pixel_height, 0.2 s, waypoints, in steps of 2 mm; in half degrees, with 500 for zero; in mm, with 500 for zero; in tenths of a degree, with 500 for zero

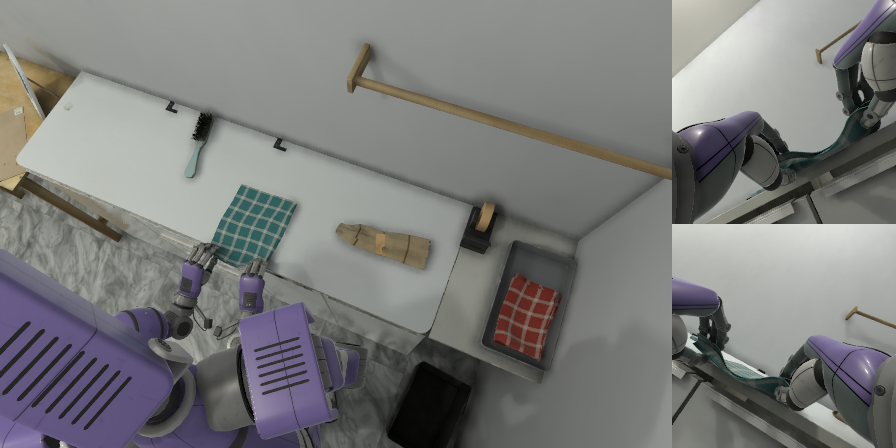R -323 1147 324, 3 58 81, 14 -81 57, 0, tips 16 41 122, 21 57 125, 4 56 124, -12 53 121. L -445 1150 368, 37 40 84, -10 91 -39, 15, tips 15 -32 124, 21 -62 125, 4 -62 125, -13 -61 122. Base. Camera 1965, -8 93 36, 100 8 0

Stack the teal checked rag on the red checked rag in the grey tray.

R255265409500500500499t500508497i500492497m500498499r500500500 L214252407500499500492t500497500i500505500m500505500r500506500 B500500500
